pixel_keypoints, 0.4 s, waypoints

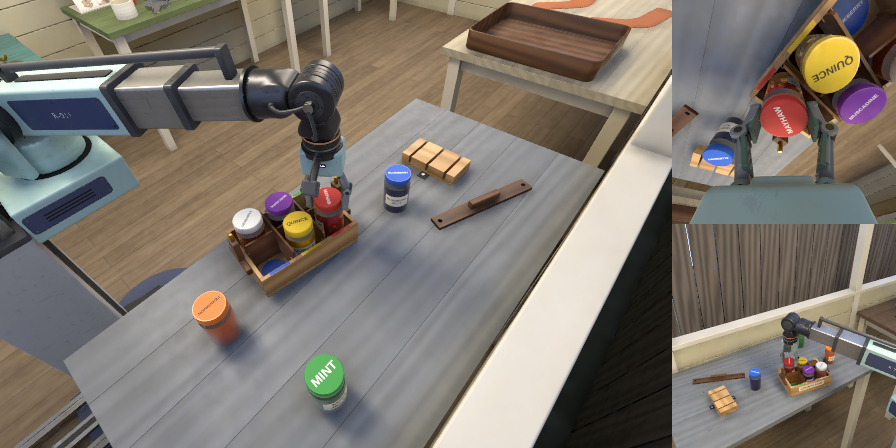R -16 -46 702, 5 65 76, -99 -7 13, 55. Base. Camera 621, -6 -65 -76

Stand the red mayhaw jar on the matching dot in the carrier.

R487404524508475521475472520 B500500500
